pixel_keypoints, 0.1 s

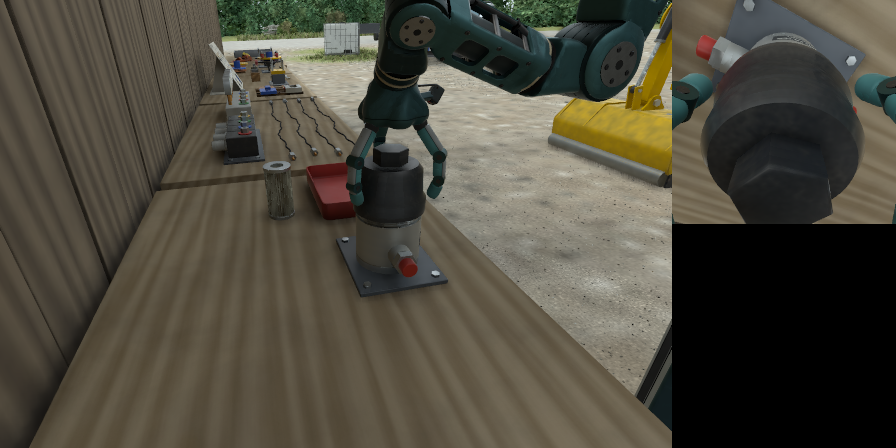R 82 -62 591, 3 89 46, 15 45 -88, 112, tips 0 -64 153, 56 32 153, -56 32 153. Base. Camera 364, -3 -88 -47

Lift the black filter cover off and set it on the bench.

R556318501542418497564463504t500503500i498499500m501500500 B500500500
